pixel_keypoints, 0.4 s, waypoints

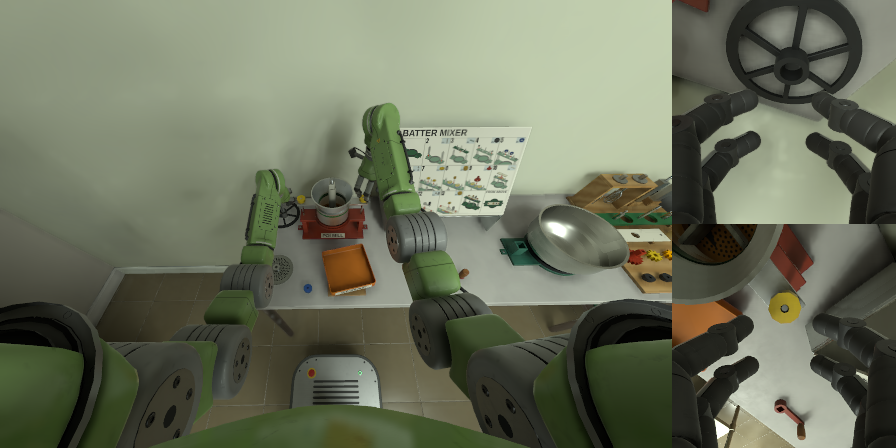R 113 -112 771, 0 58 82, 60 -65 46, 43, tips 18 -30 146, 18 29 147, -18 29 147, -18 -29 147. L -229 -88 915, -13 14 98, -92 36 -17, 39, tips 19 28 146, 18 -27 146, -18 -27 146, -18 26 146. Base. Head 0 55. Camera 802, 0 -58 -82

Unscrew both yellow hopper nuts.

R537409500527458500536442500t500500500i500500500m500500500r500500500 L447413386445454378460439397t500502501i500497501m500497501r500503501 B500500500 E500500
